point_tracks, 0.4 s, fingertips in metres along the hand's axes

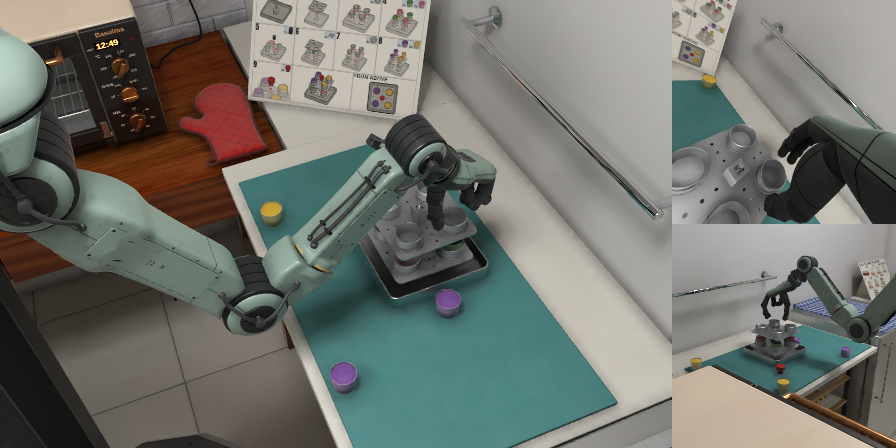R 206 -25 1258, 6 69 72, 75 -51 43, 59, tips 19 16 149, 31 95 151, 8 94 150, -13 49 74. Camera 1866, -6 -69 -72
0: (458.3, 156.2, 1.171)
1: (438.1, 220.2, 1.241)
2: (469.1, 197.5, 1.274)
3 thumb: (0.019, 0.016, 0.149)
4 index: (0.031, 0.095, 0.151)
5 middle: (0.008, 0.094, 0.150)
6 ring: (-0.013, 0.049, 0.074)

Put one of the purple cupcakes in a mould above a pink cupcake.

0: (457.0, 186.9, 1.123)
1: (434.5, 247.8, 1.198)
2: (470.2, 231.1, 1.220)
3 thumb: (0.020, 0.021, 0.149)
4 index: (0.031, 0.092, 0.150)
5 middle: (0.008, 0.091, 0.150)
6 ring: (-0.013, 0.048, 0.079)
